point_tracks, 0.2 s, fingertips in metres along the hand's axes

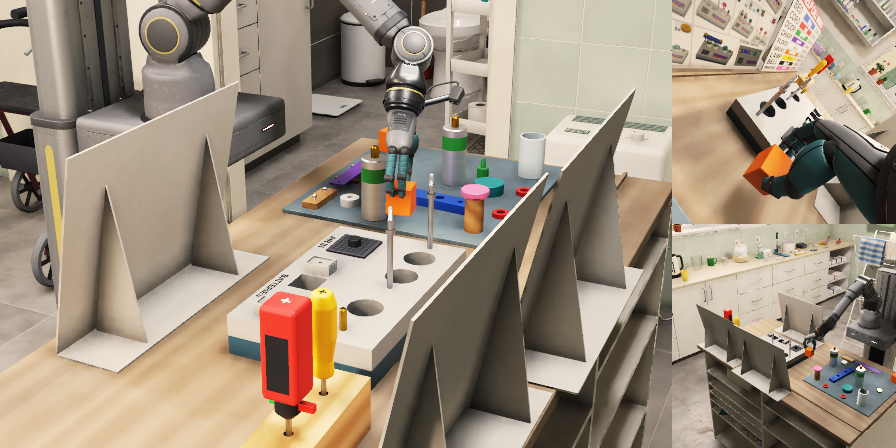R 104 -61 1596, 1 92 39, -31 38 -87, 35, tips 13 15 105, 18 63 105, 3 63 105. Base. Camera 689, -1 -92 -39
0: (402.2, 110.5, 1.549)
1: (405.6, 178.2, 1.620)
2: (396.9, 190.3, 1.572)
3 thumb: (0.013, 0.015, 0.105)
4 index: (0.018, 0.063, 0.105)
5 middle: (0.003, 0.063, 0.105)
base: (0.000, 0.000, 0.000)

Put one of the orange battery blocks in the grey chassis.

0: (380.7, 111.5, 1.488)
1: (384.3, 183.5, 1.553)
2: (376.7, 192.7, 1.518)
3 thumb: (0.014, 0.033, 0.101)
4 index: (0.018, 0.052, 0.103)
5 middle: (0.004, 0.057, 0.104)
